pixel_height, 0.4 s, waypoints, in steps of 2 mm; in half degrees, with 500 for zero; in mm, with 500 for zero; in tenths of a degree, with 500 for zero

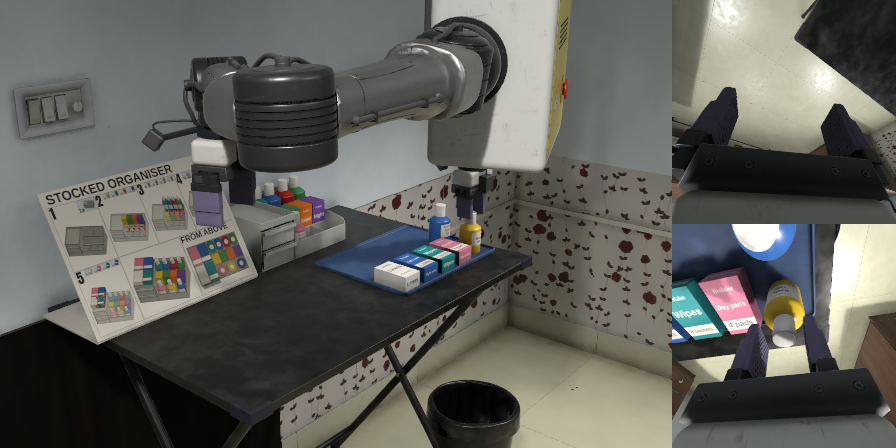R 314 610 1849, 0 100 0, 67 0 75, 41. L -157 358 1111, 0 100 0, 32 0 95, 94. Base. Camera 1467, 0 33 94, 100 1 0

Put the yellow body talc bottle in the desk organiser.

R470213424500500500500 B500500500
